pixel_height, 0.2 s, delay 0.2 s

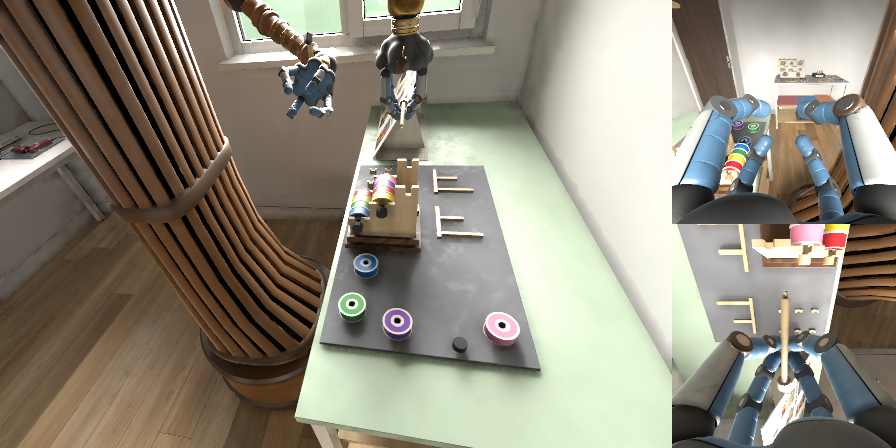R 137 348 810, 1 100 1, -56 0 83, 15, tips 0 -17 179, 17 2 180, 2 17 179, -16 -1 179. L -120 295 819, -18 0 -98, -70 -70 13, 55, tips 0 37 179, 38 0 179, 0 -38 179, -38 0 179. Base. Camera 602, -7 66 75, 99 11 0

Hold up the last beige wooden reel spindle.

R392104300499500501486t500503499i495497498m498497498r503501498 L317095316500500500501t500501501i500500500m500500500r500500500 B500500500
